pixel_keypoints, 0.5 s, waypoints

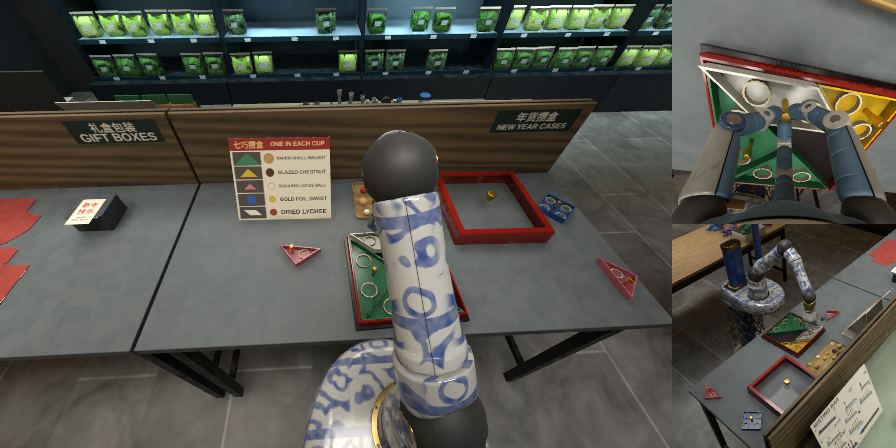R 149 35 861, 1 64 77, 97 18 -16, 8, tips 0 -11 145, 13 7 145, -9 6 145. Base. Camera 750, 0 -65 -76

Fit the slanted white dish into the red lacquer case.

R551480511543518509549520511t501512494i478489486m518495490 B500500500
